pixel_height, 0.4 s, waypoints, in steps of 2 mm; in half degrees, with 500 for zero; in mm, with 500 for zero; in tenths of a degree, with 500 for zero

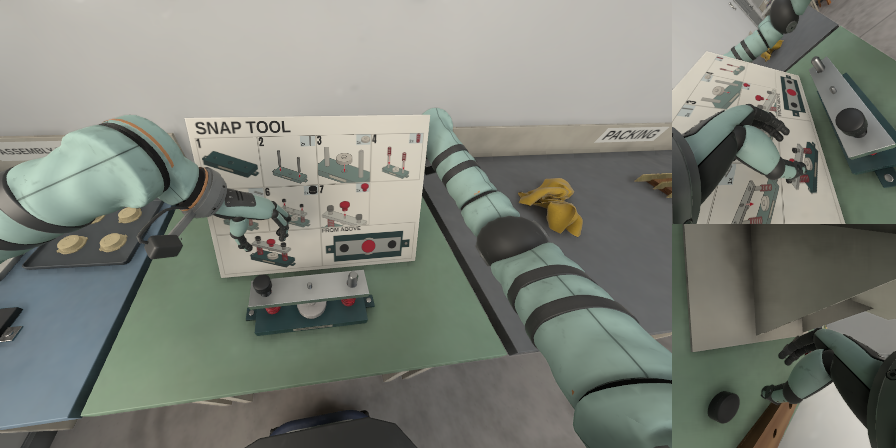R 95 397 488, -30 86 40, -80 0 -60, 44, tips 13 11 105, 18 68 105, 3 68 106. L -109 317 230, 0 100 0, -88 0 -47, 44, tips 12 -11 105, 18 -68 106, 3 -68 105. Base. Camera 1241, 3 76 65, 100 -4 0

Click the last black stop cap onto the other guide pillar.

R368179427497506498501t500500500i500501500m500500500 L264239462500500500499t500500500i500500500m500500500 B500500500
